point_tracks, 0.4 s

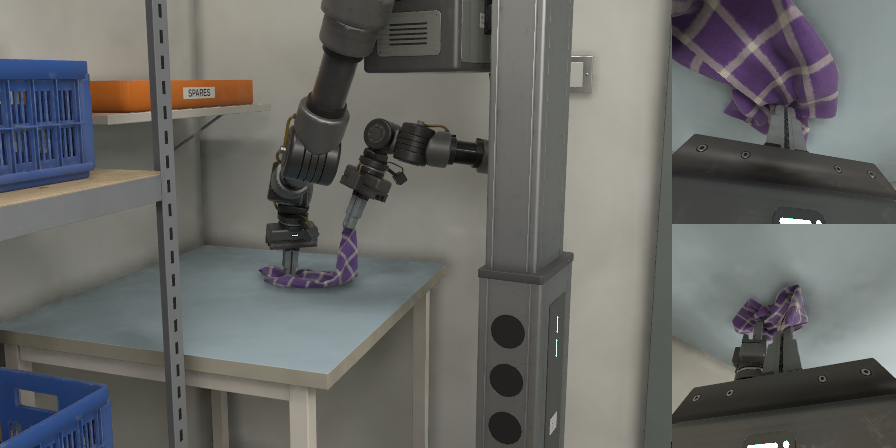R 32 -3 1762, -37 92 15, 64 36 -68, 2. L -108 114 1813, -8 92 38, -94 6 -34, 3. Base. Camera 1236, -1 -98 -18
0: (368.7, 172.3, 1.745)
1: (345.8, 219.9, 1.770)
2: (352.1, 223.3, 1.755)
10: (291.3, 224.5, 1.767)
11: (283.8, 272.3, 1.809)
12: (293.1, 271.5, 1.817)
base: (0.000, 0.000, 0.000)

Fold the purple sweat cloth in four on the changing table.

0: (368.6, 172.4, 1.745)
1: (345.8, 220.0, 1.769)
2: (351.8, 223.3, 1.755)
10: (291.0, 223.7, 1.766)
11: (284.0, 271.6, 1.808)
12: (292.8, 270.8, 1.816)
